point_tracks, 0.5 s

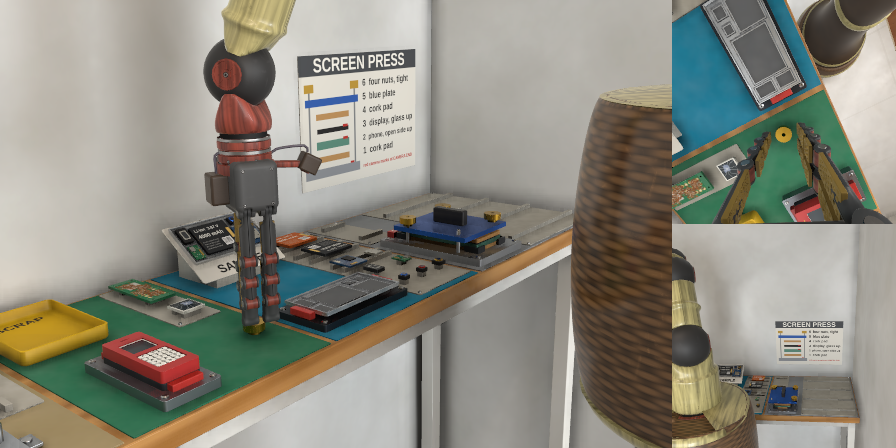R -103 94 940, 3 97 25, 40 21 -89, 41. Base. Camera 366, -2 -97 -25
0: (246.7, 204.6, 0.910)
1: (245.0, 291.6, 0.967)
2: (260.1, 306.7, 0.912)
base: (0.000, 0.000, 0.000)

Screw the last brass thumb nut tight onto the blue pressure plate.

0: (247.6, 218.4, 0.914)
1: (245.8, 304.4, 0.970)
2: (260.4, 319.7, 0.917)
